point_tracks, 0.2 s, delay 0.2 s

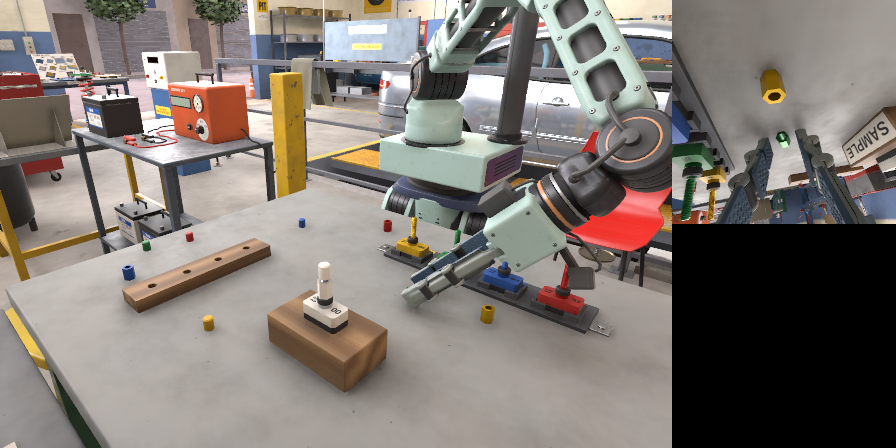R 117 81 559, -64 54 55, -42 36 -83, 34. Base. Camera 1201, -1 -92 -39
0: (499.9, 236.9, 0.493)
1: (427.6, 274.2, 0.582)
2: (417.8, 293.6, 0.537)
base: (0.000, 0.000, 0.000)

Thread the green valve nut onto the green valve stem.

0: (500.0, 236.8, 0.493)
1: (424.8, 279.7, 0.568)
2: (421.0, 287.2, 0.551)
